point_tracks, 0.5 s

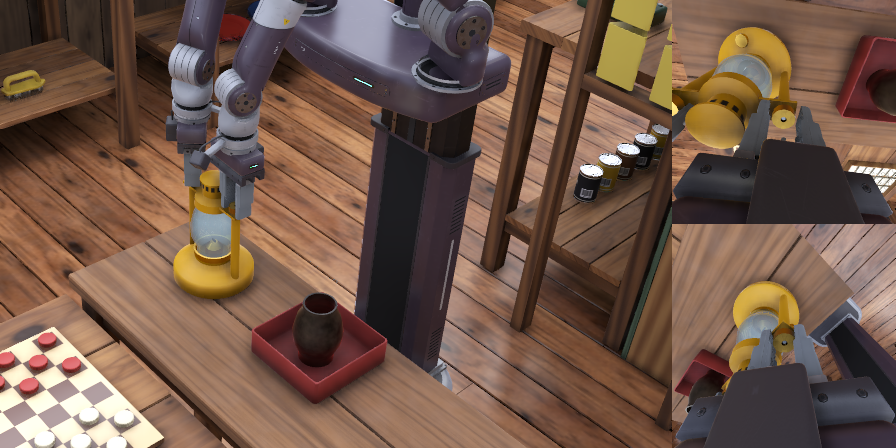R -262 -90 1783, -8 81 58, -7 -59 81, 25. L -176 -33 1714, -8 81 58, 64 49 -59, 33. Base. Camera 1983, 8 -81 -58
0: (191.5, 116.4, 1.712)
1: (191.5, 180.3, 1.765)
2: (192.7, 167.0, 1.801)
10: (236.3, 146.0, 1.644)
11: (244.0, 211.6, 1.698)
12: (226.6, 197.1, 1.730)
base: (0.000, 0.000, 0.000)

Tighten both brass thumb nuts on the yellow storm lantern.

0: (191.6, 116.5, 1.712)
1: (195.0, 182.6, 1.759)
2: (189.7, 164.9, 1.805)
10: (236.1, 145.8, 1.644)
11: (245.4, 209.9, 1.702)
12: (224.7, 198.3, 1.726)
